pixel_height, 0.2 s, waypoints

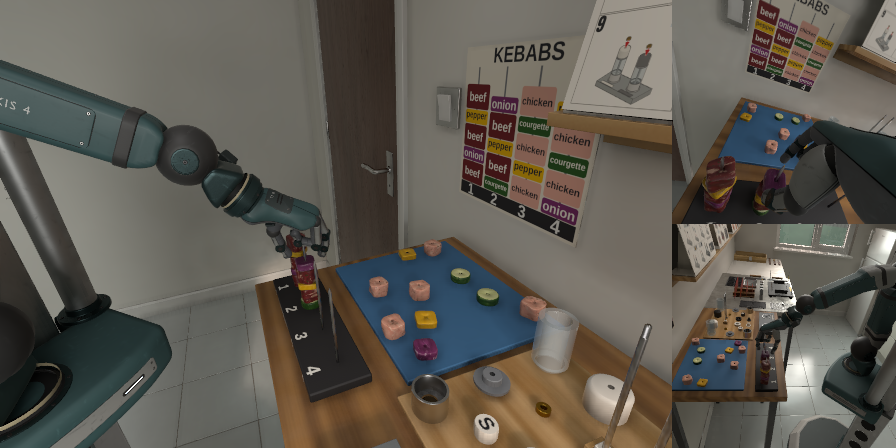R -78 281 518, 3 94 33, 100 0 -9, 27, tips 15 18 124, 15 76 126, 7 44 67. Base. Camera 406, -4 41 91, 100 9 0

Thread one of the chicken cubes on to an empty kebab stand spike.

R304229162500500500501t500498500i500500500m500500506 B500500500
